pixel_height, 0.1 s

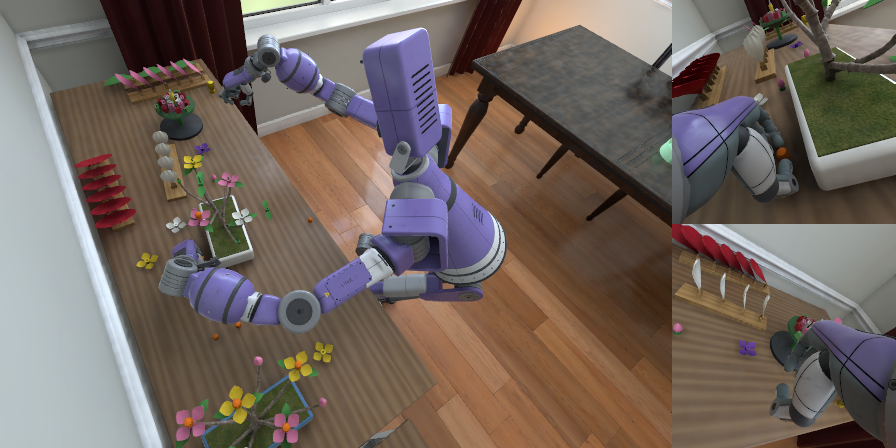R -255 766 978, -5 100 0, -100 -5 -5, 9, tips 17 30 106, 17 65 108, 6 43 74, -10 40 66. L -294 924 468, 17 96 21, 55 8 -83, 9, tips 18 -30 106, 18 -64 108, 6 -43 74, -10 -40 66. Base. Camera 923, 9 83 56, 99 -11 0

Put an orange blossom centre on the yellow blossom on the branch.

R236104157500500500499t500500500i500500500m500500500r500500499 L202259000500500500497t500499500i500501500m500500500r500500500 B500500500
